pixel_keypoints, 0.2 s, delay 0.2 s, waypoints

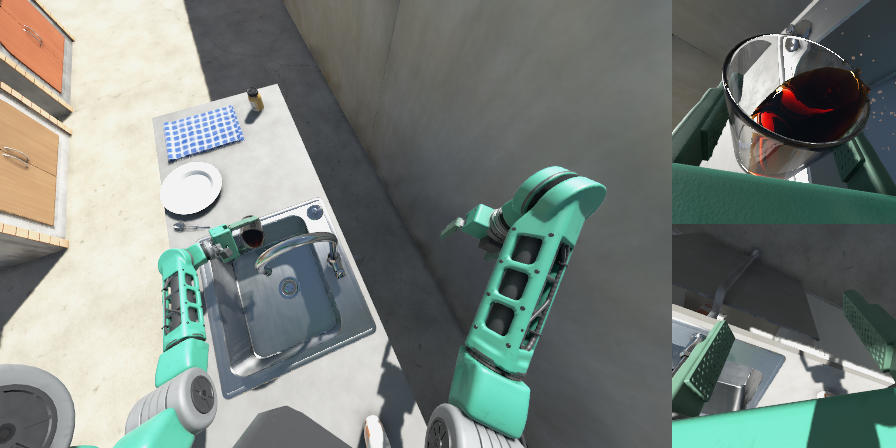R 326 52 559, 0 36 93, 88 45 -17, 104. L -267 17 769, 77 -40 50, 3 81 59, 76. Base. Camera 811, 0 -36 -93

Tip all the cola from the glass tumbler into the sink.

R661505500 L386530492424519496421494489 B500501500
